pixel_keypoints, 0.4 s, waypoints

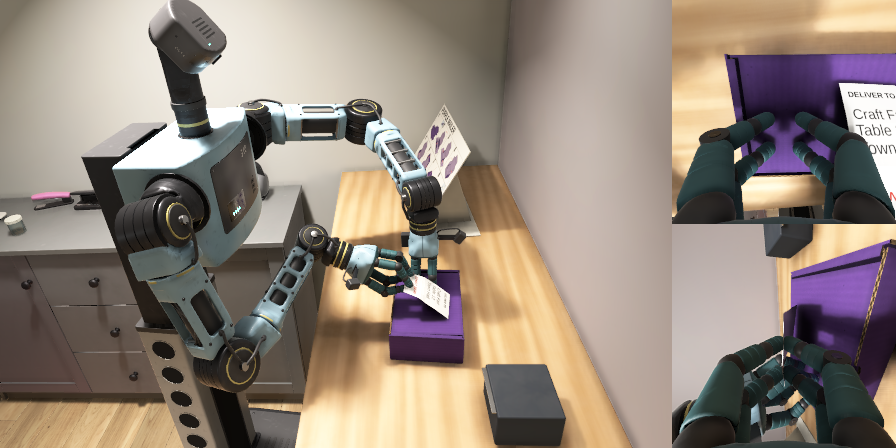R 153 121 1066, 93 36 3, -31 78 54, 0, tips 19 -5 129, 19 5 130, -19 5 130, -19 -6 129. L 208 127 1155, 12 87 48, -19 50 -85, 20, tips 19 19 130, 19 -17 129, -19 -17 129, -19 18 130. Base. Camera 1643, -9 -86 -51

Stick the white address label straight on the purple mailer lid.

R519553496572579496569589496t500514493i500475484m500476485r500520488 L588502498589571507590563493t500489497i500514496m500514496r500488496 B500500501
